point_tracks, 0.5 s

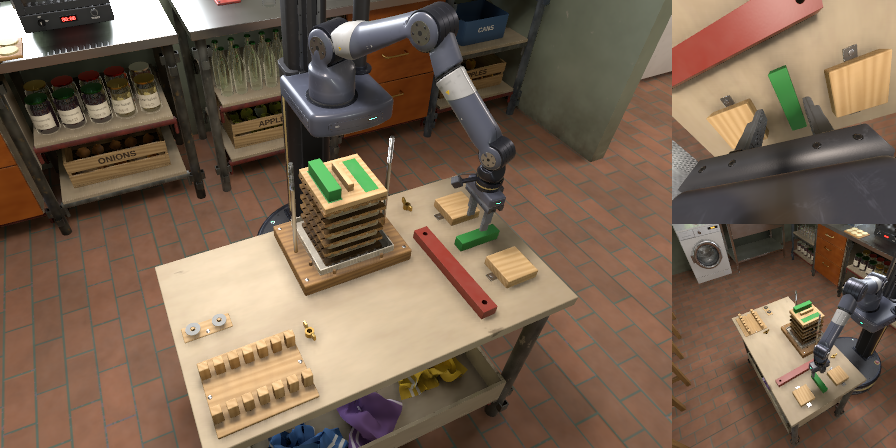R 391 -14 1382, -1 71 70, -35 -66 66, 54. Base. Camera 1055, 1 -71 -70
0: (486.3, 184.7, 1.297)
1: (483.9, 227.0, 1.357)
2: (469.4, 209.3, 1.406)
base: (0.000, 0.000, 0.000)

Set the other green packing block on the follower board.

0: (490.5, 191.5, 1.329)
1: (488.6, 232.3, 1.390)
2: (472.7, 215.4, 1.437)
